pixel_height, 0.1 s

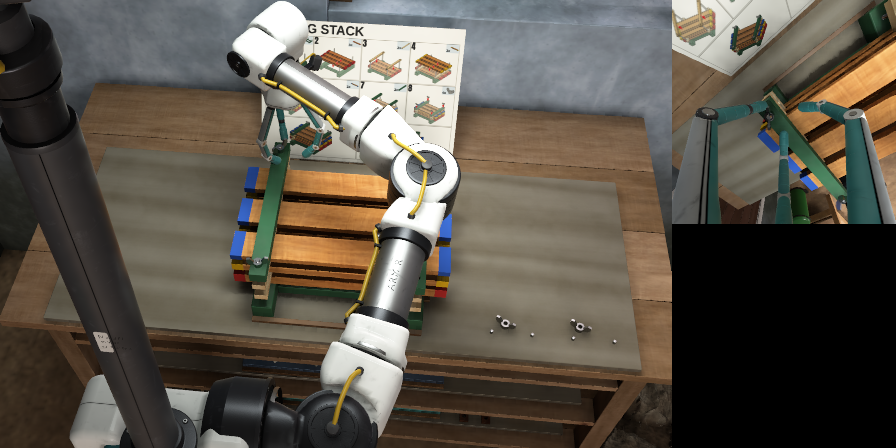R -105 1125 1006, 0 100 0, 30 0 -96, 53, tips 0 -36 200, 27 16 199, -27 15 199. Base. Camera 1302, -1 81 59, 100 1 0

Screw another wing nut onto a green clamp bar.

R291148182500500500499t500502500i500500500m500500500 B500500500
